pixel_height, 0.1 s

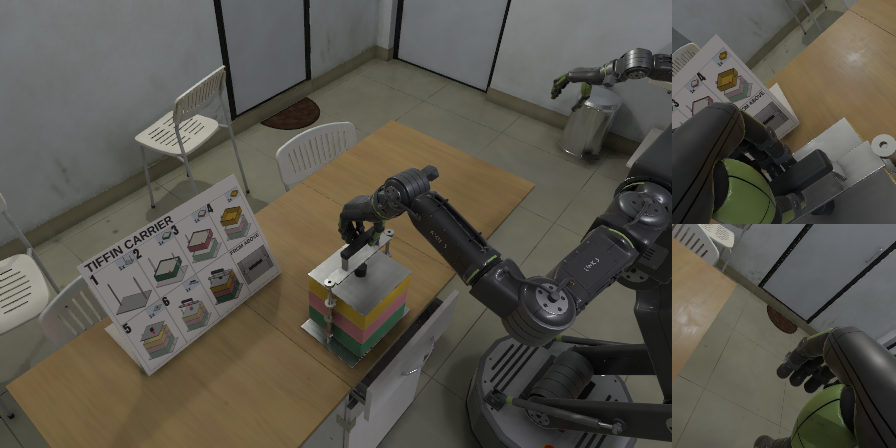R 713 791 1373, -14 98 16, -69 -21 69, 55, tips 15 12 124, 21 81 126, 4 82 125, -13 82 121, -28 84 110. L 73 774 766, 2 100 -3, 71 -3 -70, 15, tips 15 -29 124, 21 -59 126, 4 -60 125, -13 -59 122, -28 -55 109. Base. Camera 1058, 1 69 72, 100 -1 0

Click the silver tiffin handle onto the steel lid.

R564100267500500500501t500500500i500500500m500499500r500500500l500500500 L364238276500500500485t499483495i500510497m500504498r501504498l500499500 B500500500
